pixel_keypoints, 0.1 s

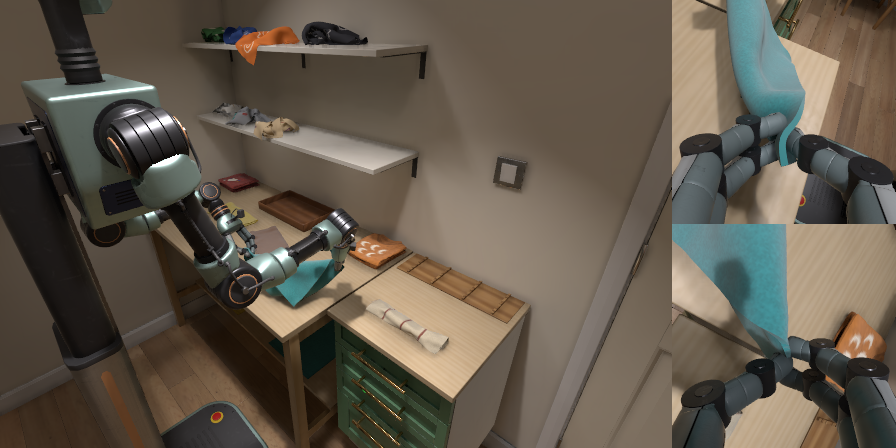R 9 117 1174, -3 48 88, 10 -87 48, 0, tips 0 -2 142, 12 8 146, -12 2 143. L -290 96 1230, 57 82 -1, -46 31 -83, 0, tips 0 7 143, 12 -6 145, -12 -6 145. Base. Camera 816, -3 -88 -48

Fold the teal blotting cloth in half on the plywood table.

R502538496t500517490i500481491m500488494 L391505499409550496413547497t500481489i500515493m500515492
